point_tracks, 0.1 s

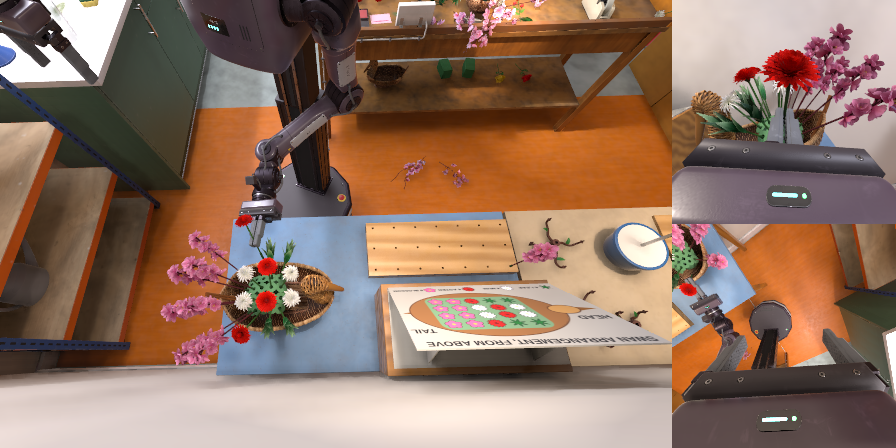R -523 -303 593, 1 38 93, -92 -36 16, 110. L -221 49 836, -8 91 -41, -96 5 29, 2. Base. Camera 960, -2 -38 -92
0: (0.2, 1.1, 0.482)
1: (90.5, 75.7, 0.582)
2: (37.9, 57.1, 0.603)
10: (261.8, 202.4, 0.886)
11: (250.3, 241.3, 0.839)
12: (257.6, 241.0, 0.833)
base: (0.000, 0.000, 0.000)

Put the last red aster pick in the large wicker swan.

0: (0.3, 0.7, 0.482)
1: (90.5, 75.4, 0.582)
2: (37.9, 56.8, 0.603)
10: (260.6, 207.2, 0.877)
11: (249.3, 246.7, 0.831)
12: (256.0, 246.5, 0.825)
